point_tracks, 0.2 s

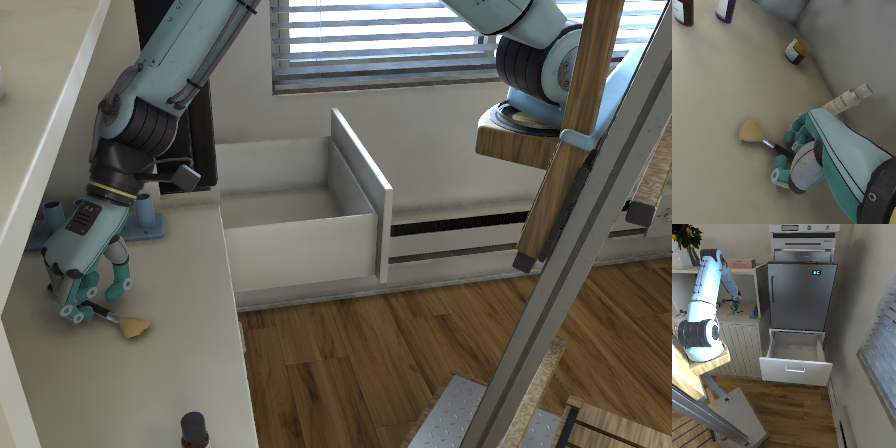R -292 106 784, -2 87 50, -52 42 -75, 12, tips 17 28 106, 17 66 108, 6 43 75, -10 40 66, -21 39 60. Camera 1311, 2 -87 -50
0: (81.5, 225.1, 0.725)
1: (108.9, 302.5, 0.796)
2: (88.5, 315.9, 0.773)
3: (0.017, 0.028, 0.106)
4: (0.017, 0.066, 0.108)
5: (0.006, 0.043, 0.075)
6: (-0.010, 0.040, 0.066)
7: (-0.021, 0.039, 0.060)

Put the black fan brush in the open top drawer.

0: (82.6, 230.6, 0.728)
1: (109.8, 307.0, 0.800)
2: (89.6, 320.6, 0.776)
3: (0.017, 0.028, 0.107)
6: (-0.010, 0.040, 0.065)
